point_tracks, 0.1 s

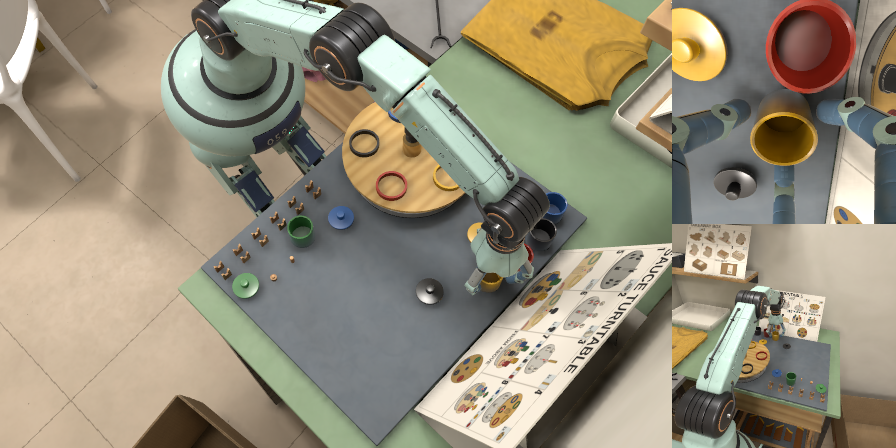R 283 89 1187, 6 44 89, 22 87 -44, 58, tips 0 -37 146, 32 18 146, -32 19 147. Base. Camera 1171, -7 -44 -89
0: (499.8, 244.4, 1.080)
1: (482.3, 252.4, 1.205)
2: (496.2, 290.7, 1.170)
3: (0.000, -0.037, 0.146)
4: (0.032, 0.018, 0.146)
5: (-0.032, 0.019, 0.147)
base: (0.000, 0.000, 0.000)

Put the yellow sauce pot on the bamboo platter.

0: (499.9, 244.5, 1.080)
1: (482.8, 253.8, 1.204)
2: (495.8, 289.6, 1.171)
3: (0.000, -0.033, 0.146)
4: (0.028, 0.016, 0.146)
5: (-0.028, 0.016, 0.147)
